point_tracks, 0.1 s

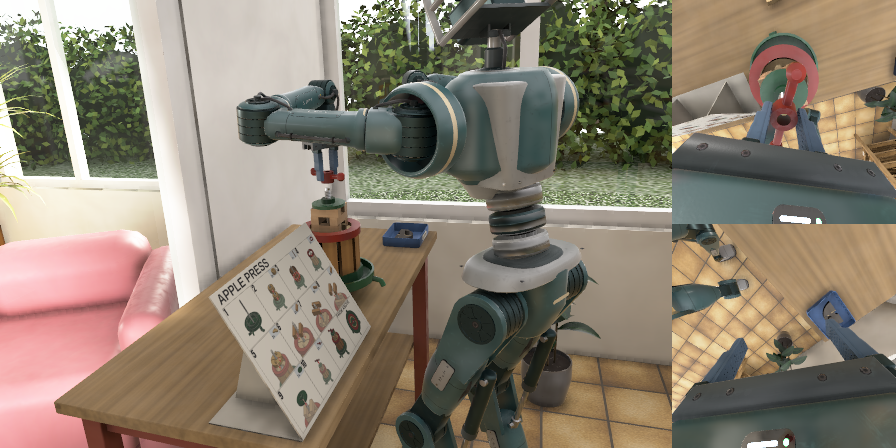R 237 -208 1623, 6 95 30, -64 -19 75, 110. L -23 -127 1418, 6 95 30, 77 -23 59, 34. Base. Camera 648, -6 -95 -30
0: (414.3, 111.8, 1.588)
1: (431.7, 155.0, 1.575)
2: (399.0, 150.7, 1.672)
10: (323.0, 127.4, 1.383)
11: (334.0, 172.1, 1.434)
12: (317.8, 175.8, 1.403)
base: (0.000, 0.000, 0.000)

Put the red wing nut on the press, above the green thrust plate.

0: (414.3, 111.9, 1.588)
1: (431.8, 155.1, 1.575)
2: (399.0, 150.7, 1.672)
10: (322.9, 128.5, 1.384)
11: (328.9, 174.2, 1.425)
12: (322.8, 175.6, 1.414)
